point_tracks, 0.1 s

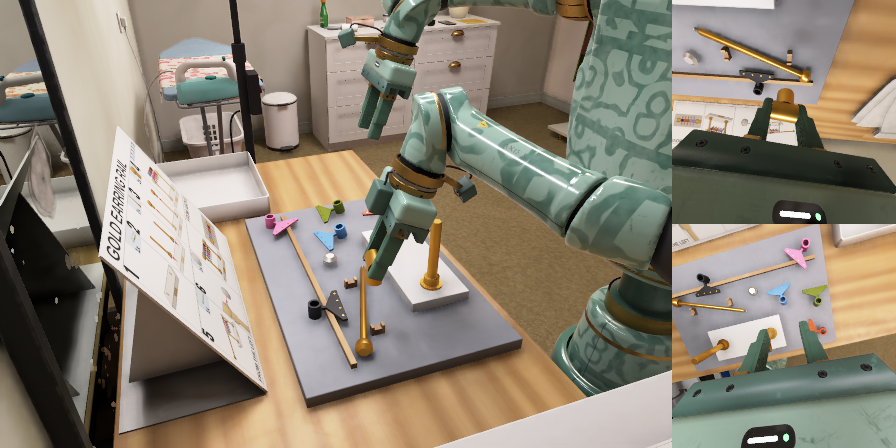R 60 -172 884, -28 84 45, -29 -53 80, 41. L 54 53 686, -34 83 44, 12 50 -86, 31. Base. Camera 1387, -2 -86 -51
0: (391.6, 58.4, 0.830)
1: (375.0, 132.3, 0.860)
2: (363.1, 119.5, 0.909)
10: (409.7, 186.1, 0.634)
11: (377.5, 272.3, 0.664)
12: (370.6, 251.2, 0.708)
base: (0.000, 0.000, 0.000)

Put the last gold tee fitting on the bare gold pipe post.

0: (391.7, 58.4, 0.829)
1: (375.1, 132.3, 0.860)
2: (363.2, 119.5, 0.908)
10: (439.1, 153.1, 0.649)
11: (404.2, 235.9, 0.687)
12: (399.8, 220.1, 0.724)
